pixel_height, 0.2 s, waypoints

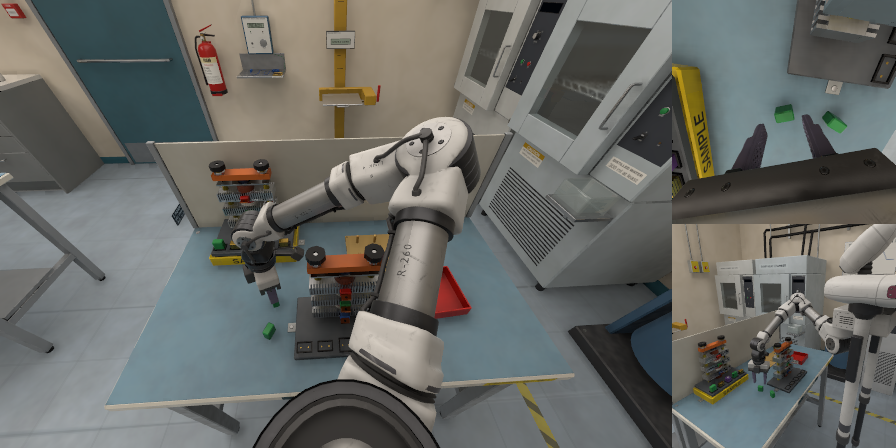R -172 576 352, -1 100 0, 41 1 -91, 49. Base. Camera 644, 0 69 72, 100 0 0

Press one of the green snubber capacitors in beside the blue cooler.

R272294044501500500500 B500500500
